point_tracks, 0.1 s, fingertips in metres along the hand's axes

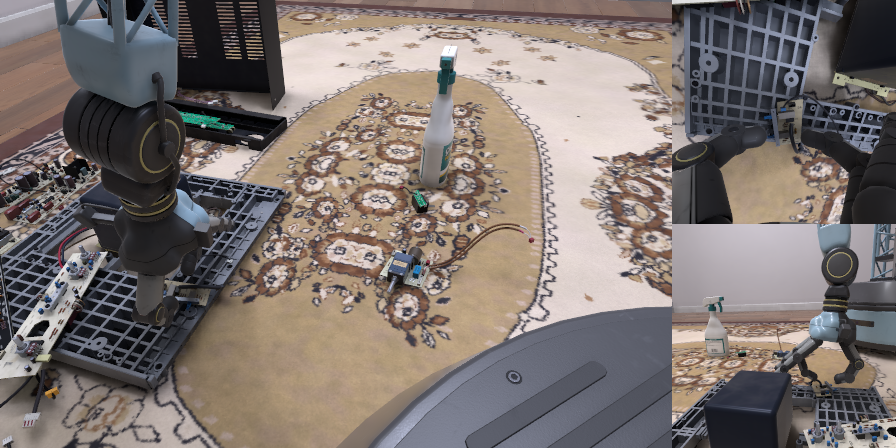R -228 94 630, -8 66 74, 16 -73 67, 41, tips 0 -34 158, 30 125 157, 0 31 160, -30 125 157. Camera 523, -3 -78 -63
0: (161.2, 234.3, 0.541)
1: (170.2, 305.1, 0.610)
2: (187.3, 270.3, 0.651)
3 thumb: (0.000, -0.034, 0.158)
4 index: (0.030, 0.125, 0.157)
5 middle: (0.000, 0.031, 0.160)
6 ring: (-0.030, 0.125, 0.157)

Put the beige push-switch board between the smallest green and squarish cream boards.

0: (164.3, 241.6, 0.550)
1: (172.7, 310.4, 0.619)
2: (189.5, 275.5, 0.661)
3 thumb: (0.000, -0.033, 0.158)
